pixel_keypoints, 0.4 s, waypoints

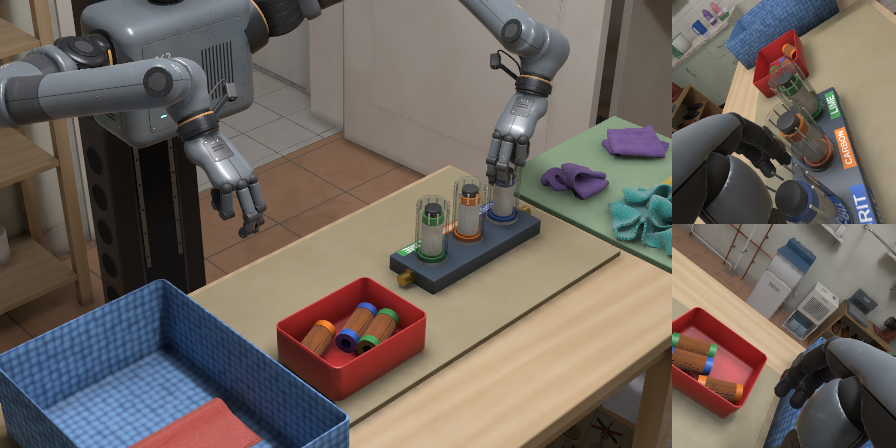R -151 -10 1706, 1 84 54, 65 41 -65, 48, tips 17 14 124, 26 79 125, 6 79 125, -13 40 66. L 308 -104 2025, 1 84 55, 46 -49 74, 67, tips 17 -5 124, 27 -89 125, 6 -88 125, -13 -40 66. Base. Camera 1990, -1 -84 -54

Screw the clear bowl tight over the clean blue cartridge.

R396386500389476499413501501t500500500i500500500m500500500r500500499 L672325500660395503676433497t500500500i500499500m500501500r500500500 B500500500
